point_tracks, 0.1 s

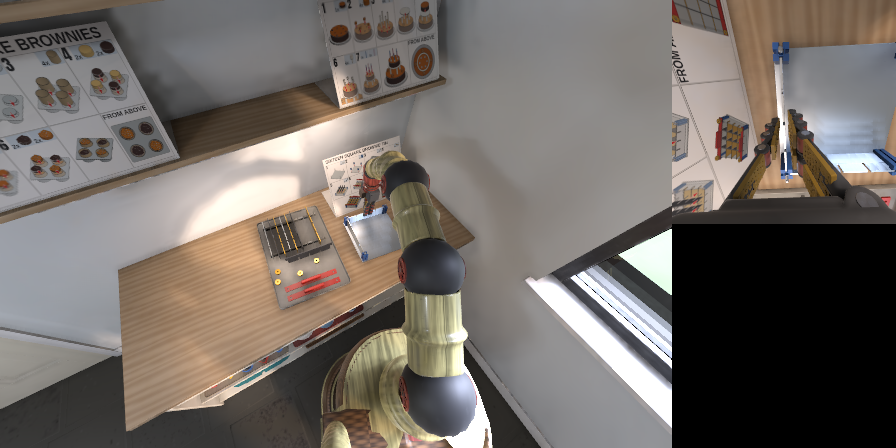R 151 -66 1226, 0 56 83, 36 77 -52, 13. Base. Camera 1866, 0 -56 -83
0: (368.4, 193.6, 1.126)
1: (364.2, 207.1, 1.234)
2: (367.0, 212.1, 1.217)
base: (0.000, 0.000, 0.000)

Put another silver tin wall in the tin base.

0: (368.7, 188.6, 1.096)
1: (364.4, 202.7, 1.205)
2: (367.4, 208.2, 1.186)
